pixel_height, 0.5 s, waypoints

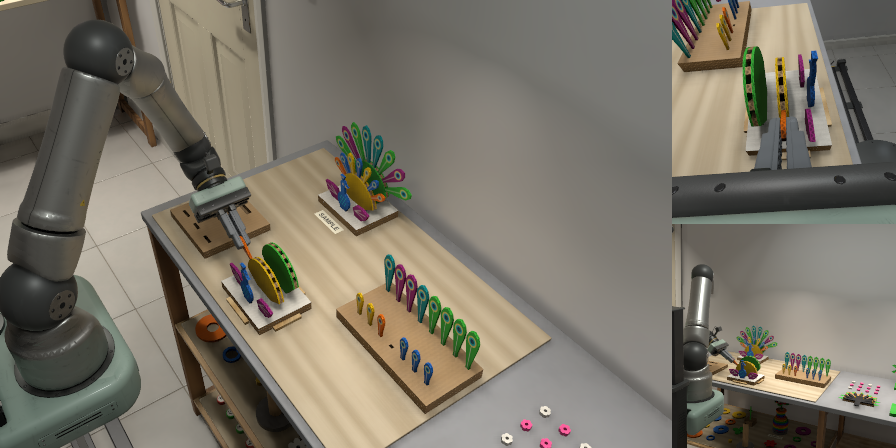R -188 877 964, 48 54 -69, -82 0 -57, 5. Camera 971, 0 65 76, 100 0 0

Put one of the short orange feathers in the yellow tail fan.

R242242092500500500513
